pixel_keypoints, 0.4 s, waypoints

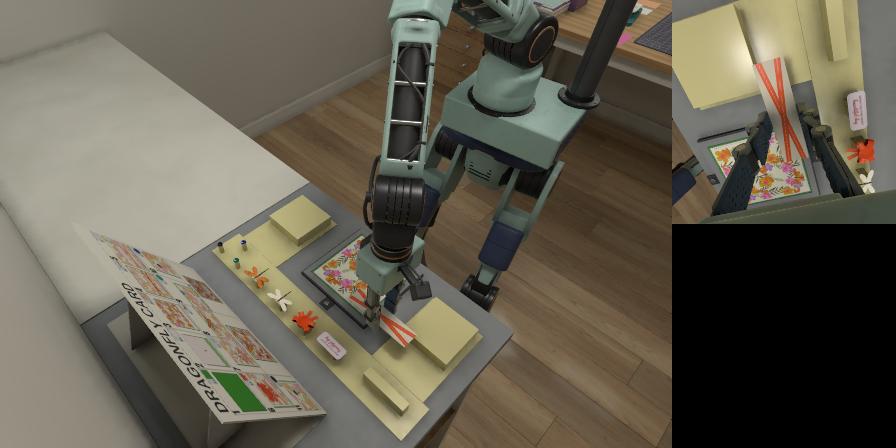R 84 158 826, 0 68 73, -73 50 -47, 35. Base. Camera 778, 0 -68 -74

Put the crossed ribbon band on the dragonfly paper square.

R544491609549541595532561602 B500500500
